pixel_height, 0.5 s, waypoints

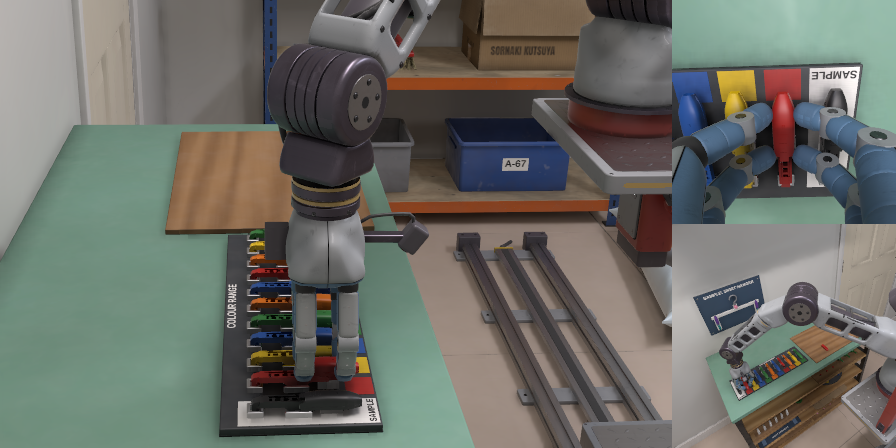R -2 471 817, 0 100 0, 7 0 -100, 14, tips 19 -15 147, 18 15 146, -18 14 146, -18 -15 146. Base. Camera 511, 1 38 92, 100 -2 0

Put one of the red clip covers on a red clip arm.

R322367029500500500498t500500500i500499500m500500500r500500500 B500500500
